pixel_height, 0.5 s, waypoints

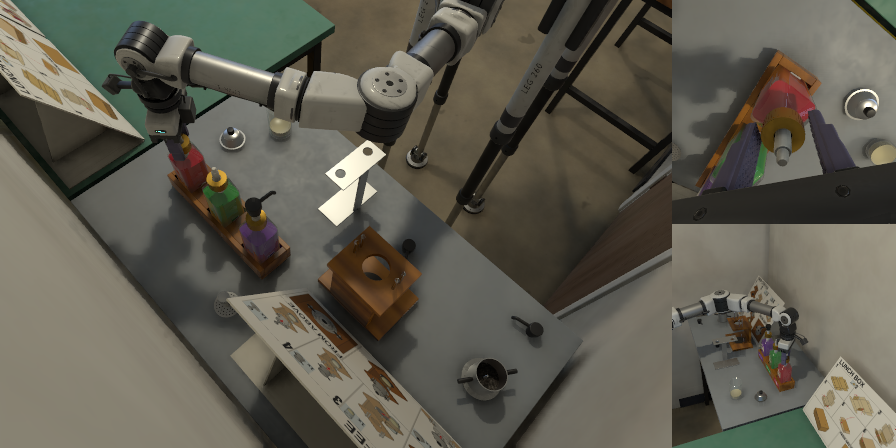R -253 737 532, 0 100 -1, -2 1 100, 46. Base. Camera 899, 5 89 45, 100 -6 0

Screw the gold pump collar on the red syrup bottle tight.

R179142163500423500500 B500500500
